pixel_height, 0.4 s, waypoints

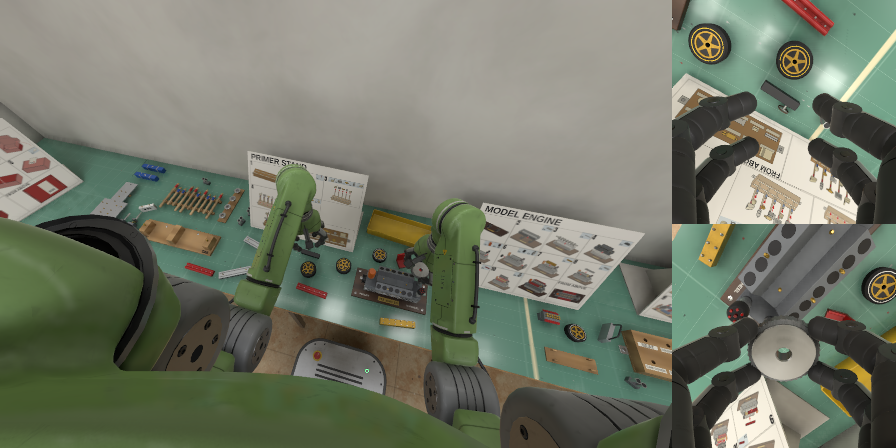R 242 661 251, 0 100 -2, -48 2 88, 33, tips 19 -25 146, 18 24 146, -18 25 146, -18 -25 146. L -87 651 337, -1 100 -1, -97 -1 -26, 38, tips 19 27 146, 18 -27 146, -18 -26 146, -18 27 147. Base. Camera 843, 0 85 52, 100 0 0

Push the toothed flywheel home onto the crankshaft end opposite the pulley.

R384265182499478502485t499511497i500483495m500482495r500518495 L306240192500499500501t500500500i500499500m500500500r500500499 B500500500
